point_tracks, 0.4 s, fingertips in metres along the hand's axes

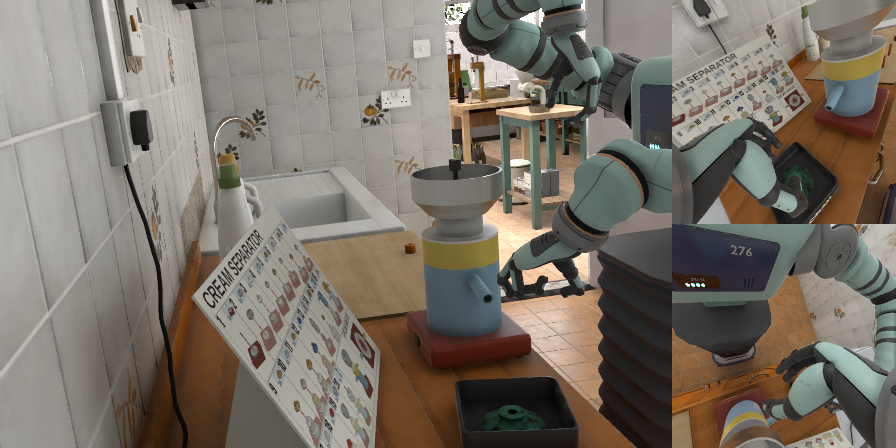R 351 -177 1058, -22 76 61, 59 60 -54, 34, tips 13 16 105, 21 63 105, 5 62 105. L 267 96 883, 26 81 52, 94 -9 -34, 28, tips 13 -11 91, 13 -67 92, 5 -36 62. Base. Camera 502, -10 -97 -23
0: (597.5, 36.3, 0.985)
1: (549.0, 99.7, 1.072)
2: (576.0, 117.5, 1.043)
3 thumb: (0.013, 0.016, 0.105)
4 index: (0.021, 0.063, 0.105)
5 middle: (0.005, 0.062, 0.105)
10: (531.2, 222.0, 0.821)
11: (561.1, 296.7, 0.875)
12: (522.6, 298.5, 0.892)
13 thumb: (0.013, -0.011, 0.091)
14 index: (0.013, -0.067, 0.092)
15 middle: (0.005, -0.036, 0.062)
base: (0.000, 0.000, 0.000)

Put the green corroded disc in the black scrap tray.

0: (596.7, 36.6, 0.985)
1: (548.4, 99.9, 1.072)
2: (575.2, 117.6, 1.043)
3 thumb: (0.012, 0.015, 0.105)
10: (533.1, 217.9, 0.819)
11: (563.2, 292.4, 0.874)
12: (524.5, 294.4, 0.891)
